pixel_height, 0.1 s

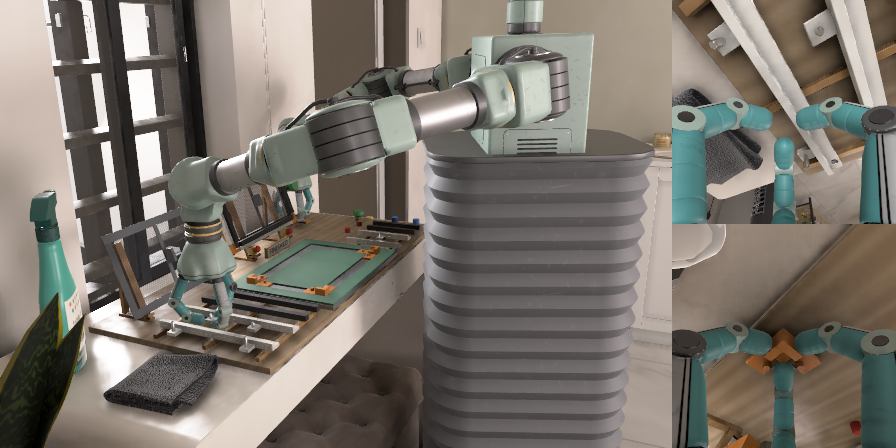R -125 484 1691, 0 100 0, 98 0 -20, 22, tips 0 -20 132, 17 9 132, -16 9 132. L -222 454 971, 0 100 0, 43 0 90, 23, tips 0 20 133, 17 -10 132, -17 -10 132. Base. Camera 504, -1 28 96, 100 3 0

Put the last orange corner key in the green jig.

R305216031500500500485t500505497i493497495m507496495 L212322051500500500501i500500500m500500500 B500500500
